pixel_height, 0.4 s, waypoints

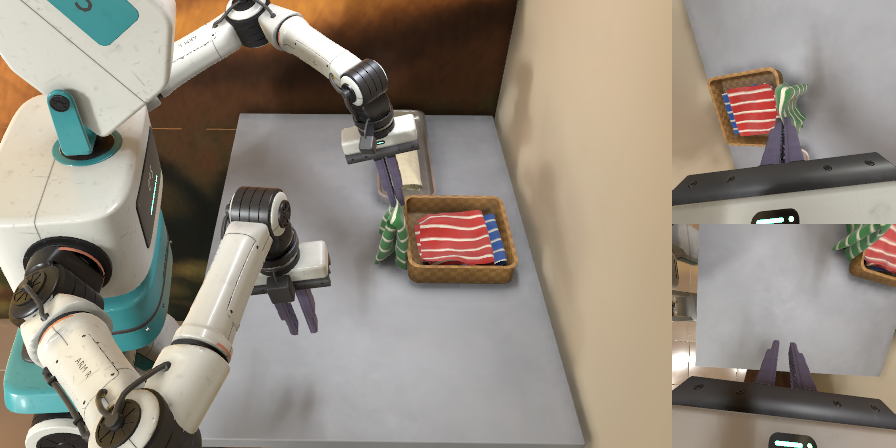R -50 797 625, 17 98 10, 98 -17 0, 19. L 115 812 936, 27 96 0, -96 27 0, 3. Base. Camera 938, 0 68 73, 100 0 0

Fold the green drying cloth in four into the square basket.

R302322141 L407202113500500497497 B500500500
